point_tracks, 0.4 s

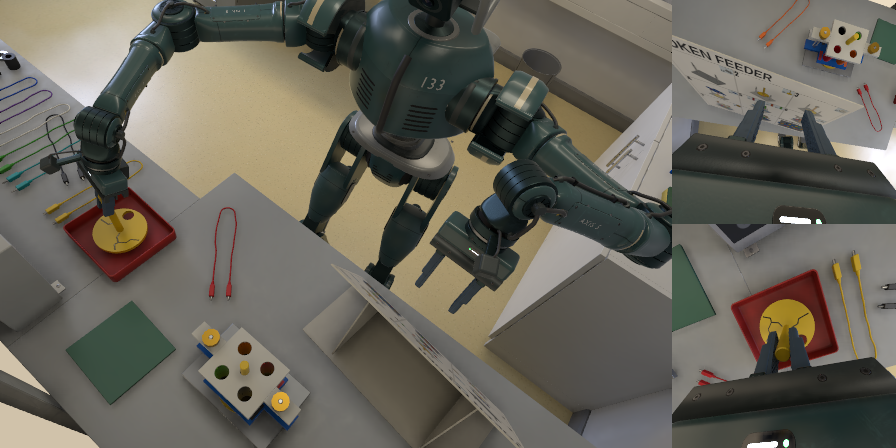R -485 -37 919, -31 64 70, -65 -68 33, 15. L 161 105 679, -38 71 59, -77 -60 23, 52. Base. Camera 941, 14 -53 -83
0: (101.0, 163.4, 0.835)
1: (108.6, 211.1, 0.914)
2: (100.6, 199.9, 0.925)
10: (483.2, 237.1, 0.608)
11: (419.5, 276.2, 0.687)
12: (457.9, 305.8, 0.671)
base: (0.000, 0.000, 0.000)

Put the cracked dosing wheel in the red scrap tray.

0: (102.8, 167.4, 0.844)
1: (108.5, 211.8, 0.925)
2: (104.0, 205.5, 0.932)
10: (483.0, 237.3, 0.608)
11: (419.2, 276.3, 0.687)
12: (457.9, 306.1, 0.671)
